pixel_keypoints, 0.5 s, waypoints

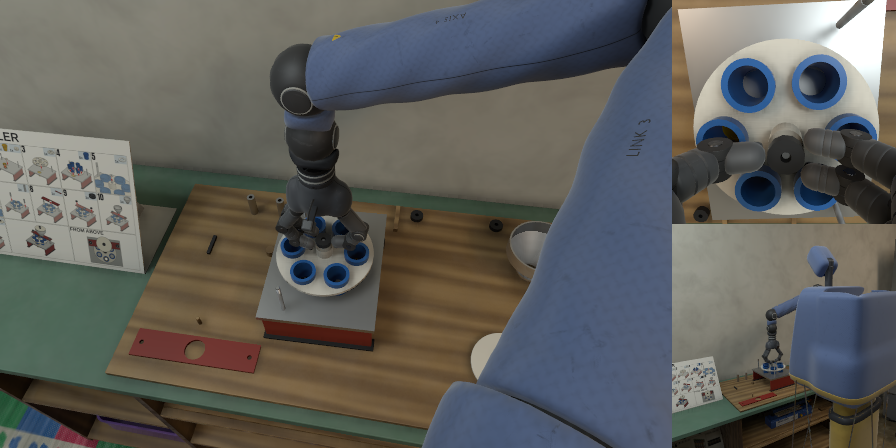R -21 34 902, 5 62 78, -97 -16 19, 29, tips 0 -26 158, 15 25 160, -15 25 160. Camera 907, -4 -61 -79

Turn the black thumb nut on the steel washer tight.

R483464501499514517476536486t500500500i500499500m500500500
